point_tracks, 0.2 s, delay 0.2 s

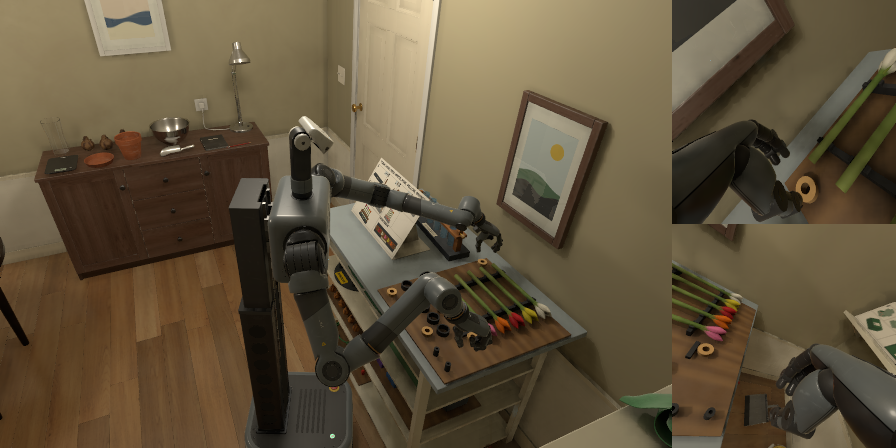R 372 335 1244, -2 83 56, 100 3 -1, 25, tips 17 26 123, 25 67 125, 6 68 125, -13 40 67. L 609 100 1792, -1 83 56, -99 7 -11, 48, tips 17 -15 123, 27 -79 125, 6 -80 125, -13 -41 67. Base. Camera 1186, 0 -83 -56
0: (476.3, 311.8, 1.176)
1: (459.6, 342.1, 1.244)
2: (475.8, 342.6, 1.244)
3: (0.017, 0.026, 0.123)
4: (0.025, 0.067, 0.125)
5: (0.006, 0.068, 0.125)
6: (-0.013, 0.040, 0.067)
10: (491.9, 223.1, 1.724)
11: (477.7, 248.3, 1.788)
12: (493.9, 247.1, 1.795)
13: (0.017, -0.015, 0.123)
14: (0.027, -0.079, 0.125)
15: (0.006, -0.080, 0.125)
16: (-0.013, -0.041, 0.067)
base: (0.000, 0.000, 0.000)

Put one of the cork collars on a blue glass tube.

0: (476.2, 311.8, 1.176)
1: (459.6, 342.1, 1.244)
2: (475.7, 342.6, 1.244)
6: (-0.013, 0.040, 0.066)
10: (489.6, 230.4, 1.744)
11: (475.9, 255.2, 1.808)
12: (492.0, 253.8, 1.815)
13: (0.017, -0.014, 0.123)
14: (0.026, -0.080, 0.125)
15: (0.006, -0.080, 0.124)
16: (-0.013, -0.041, 0.066)
